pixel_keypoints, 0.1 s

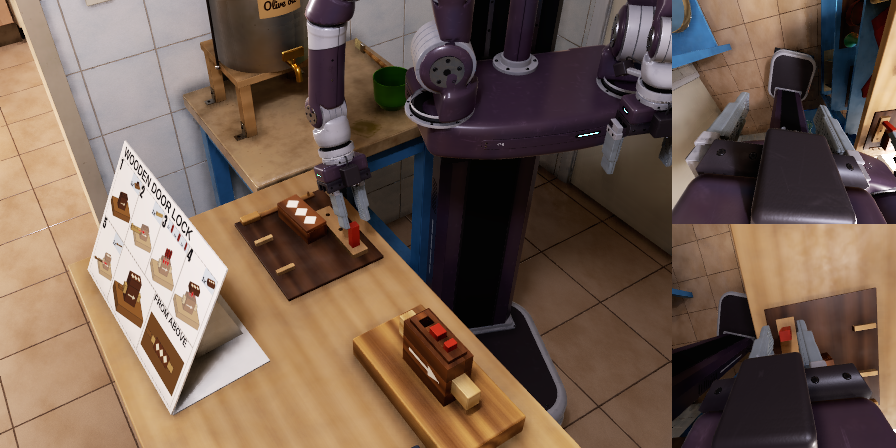R 36 -12 1367, 24 91 34, -87 36 -34, 36. L 514 -109 1177, 5 74 68, -99 13 -8, 94. Base. Camera 1012, -5 -74 -67

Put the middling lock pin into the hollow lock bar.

R503413507529490507506505507 L817314500 B500500500
